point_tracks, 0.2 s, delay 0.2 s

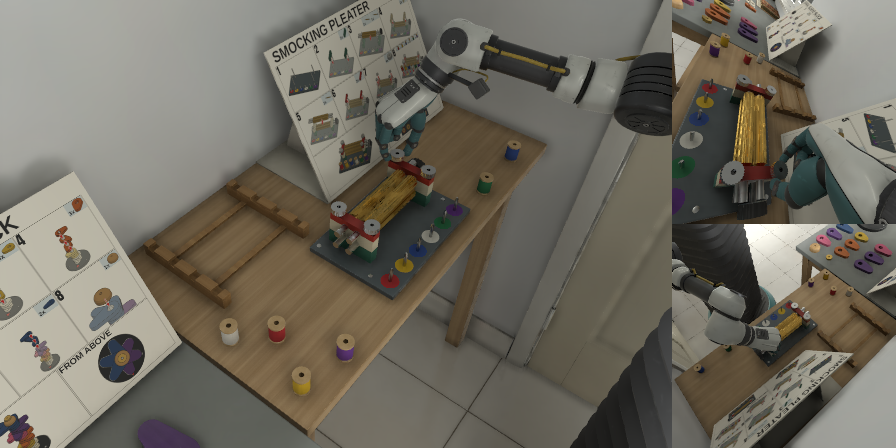R 112 -132 1107, -3 70 71, -92 26 -30, 15, tips 15 26 124, 15 65 125, 7 45 69, -10 42 62, -22 40 55. Base. Camera 789, 3 -70 -71
0: (403.0, 96.1, 1.022)
1: (403.9, 149.4, 1.112)
2: (387.3, 153.5, 1.102)
3: (0.015, 0.026, 0.124)
4: (0.015, 0.065, 0.125)
5: (0.007, 0.045, 0.069)
6: (-0.010, 0.042, 0.062)
7: (-0.022, 0.040, 0.055)
base: (0.000, 0.000, 0.000)

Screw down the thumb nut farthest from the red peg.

0: (402.9, 96.1, 1.021)
1: (403.0, 149.6, 1.111)
2: (388.1, 153.3, 1.102)
3: (-0.001, 0.029, 0.124)
4: (0.031, 0.061, 0.125)
7: (-0.021, 0.041, 0.055)
